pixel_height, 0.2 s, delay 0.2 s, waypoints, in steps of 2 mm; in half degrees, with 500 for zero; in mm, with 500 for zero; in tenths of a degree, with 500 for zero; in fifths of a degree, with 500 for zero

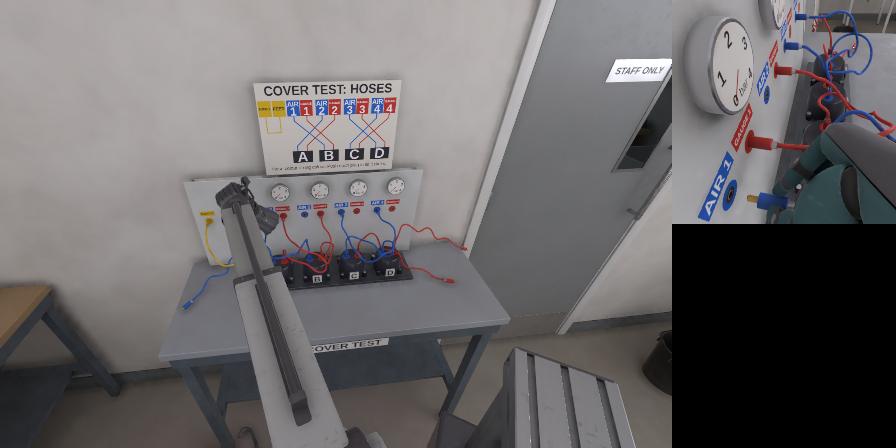R -251 619 881, -28 77 58, 94 34 1, 0, tips 14 39 122, 18 60 122, 7 32 70, -8 29 64, -17 29 65. Base. Head -64 35. Camera 1696, 0 58 82, 100 0 0

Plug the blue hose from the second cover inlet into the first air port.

R265220539500499501500t504519491i502481493m500500501r500500498l502500499 B500500500 E501500
